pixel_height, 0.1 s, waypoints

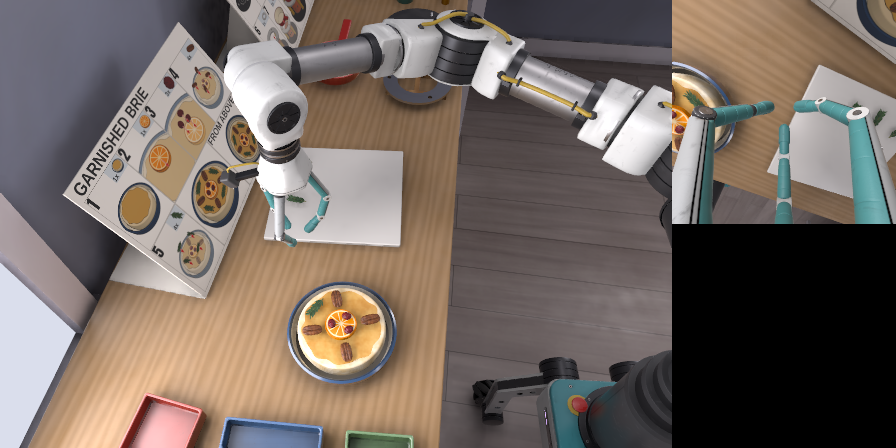R -105 756 526, 0 100 -1, 23 0 97, 29, tips 0 -21 199, 18 11 199, -18 11 199. Camera 841, -4 81 58, 100 5 0

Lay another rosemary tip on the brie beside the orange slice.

R291191065501461501499t500501500i499499500m500500500
